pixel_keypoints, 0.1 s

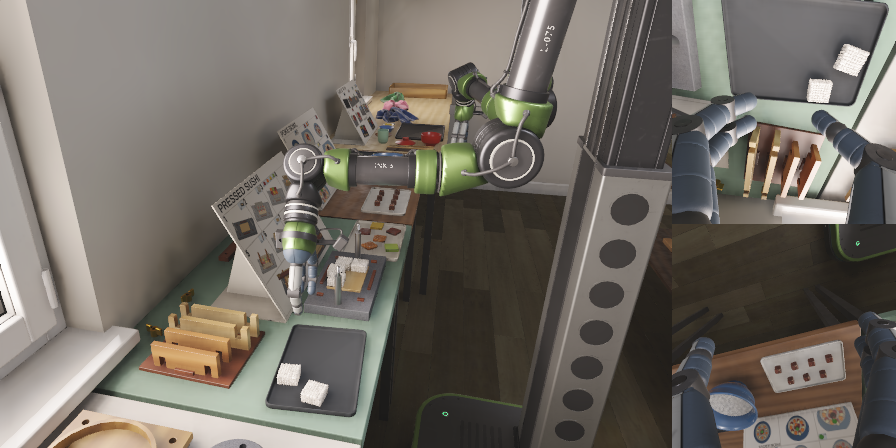R 407 -254 1586, 0 91 41, -41 37 -83, 126, tips 0 -75 146, 12 74 147, -12 74 147. L -63 134 899, 0 91 42, -15 42 -90, 50, tips 0 34 145, 12 -33 147, -12 -33 147. Base. Camera 1428, 0 -91 -41

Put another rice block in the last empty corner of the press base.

R626328500627375500618391500t500500500i500500500m500500500 L448575461446682457456643466t500500500i500500500m500500500
